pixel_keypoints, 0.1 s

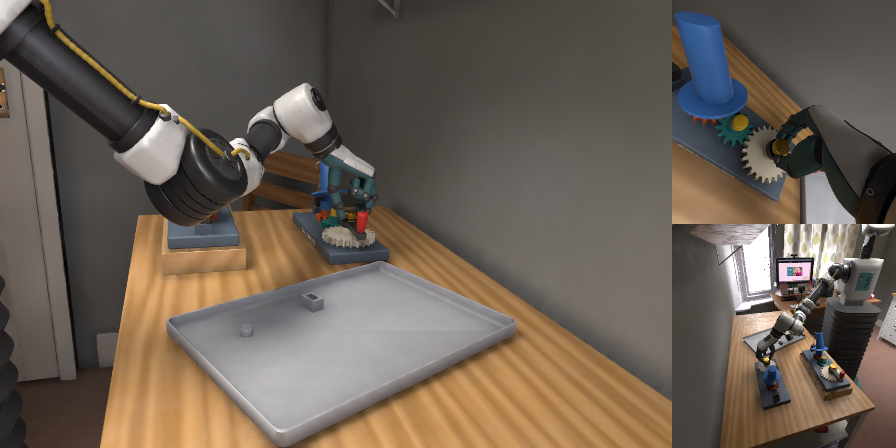R 27 -23 1007, -2 96 27, 92 -9 38, 20, tips 12 30 124, 23 64 125, 7 64 125, -10 42 57, -22 42 51. Base. Camera 354, 4 -96 -29

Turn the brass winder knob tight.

R516387503507479508520480493t508537483i498483494m499483492r500501499l500500500 B500500500
